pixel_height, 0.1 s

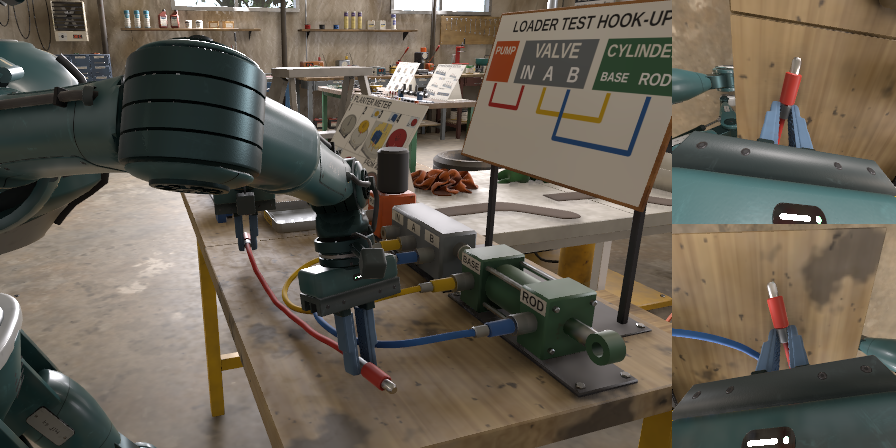R 27 354 592, 13 98 -16, -84 2 -54, 13. L -172 356 1023, 0 99 12, 97 -2 22, 13. Base. Camera 390, 0 30 95, 100 1 0

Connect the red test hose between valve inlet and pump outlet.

R344342059503480496487 L242231058501521495487 B500500500
